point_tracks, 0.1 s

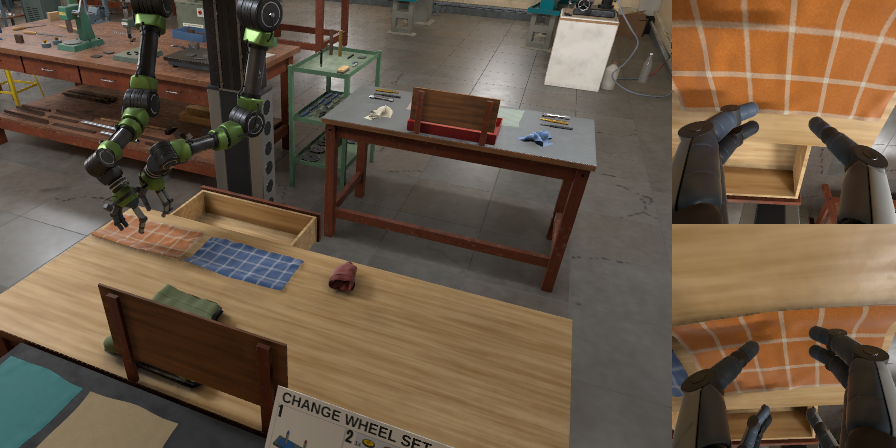R -687 10 1752, -2 84 53, -93 -21 30, 55, tips 0 -37 146, 12 35 147, -12 35 147. L -637 -52 1850, -3 85 53, -93 -22 30, 55, tips 0 36 145, 12 -36 147, -12 -36 147. Base. Camera 1832, 3 -85 -53
0: (124.0, 194.9, 1.687)
1: (140.0, 228.5, 1.740)
2: (121.9, 223.7, 1.763)
3: (0.000, -0.037, 0.146)
4: (0.012, 0.035, 0.147)
5: (-0.012, 0.035, 0.147)
10: (150.7, 178.4, 1.786)
11: (147.3, 206.2, 1.861)
12: (164.7, 210.8, 1.838)
13: (0.000, 0.036, 0.145)
14: (0.012, -0.036, 0.147)
15: (-0.012, -0.036, 0.147)
base: (0.000, 0.000, 0.000)

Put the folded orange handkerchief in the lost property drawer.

0: (125.8, 200.7, 1.699)
1: (141.6, 234.0, 1.751)
2: (123.6, 229.2, 1.773)
5: (-0.012, 0.035, 0.146)
10: (150.7, 184.2, 1.797)
11: (146.9, 211.6, 1.871)
12: (164.5, 216.3, 1.850)
13: (0.000, 0.037, 0.145)
